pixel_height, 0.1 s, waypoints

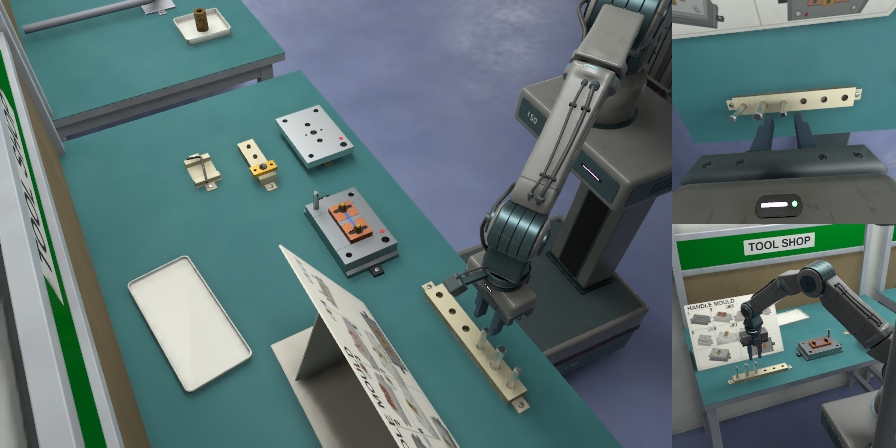R 243 837 528, 0 100 0, -47 0 89, 29. Base. Camera 943, -1 75 66, 100 1 0

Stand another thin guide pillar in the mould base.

R488319106500500500500 B499500500
